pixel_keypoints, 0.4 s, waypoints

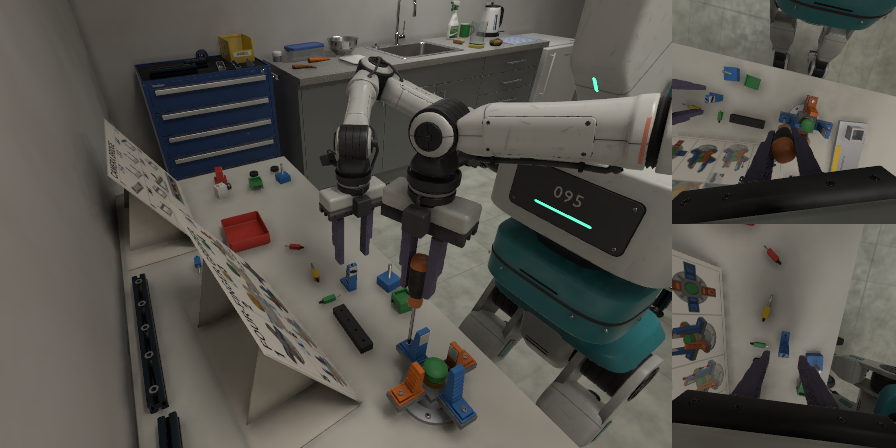R 36 64 822, 1 82 57, 88 -28 38, 52. L 132 96 600, 2 82 57, 76 36 -54, 30. Base. Camera 636, -2 -82 -57

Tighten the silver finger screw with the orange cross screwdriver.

R516473500 L589502501582599511578586493 B500500500
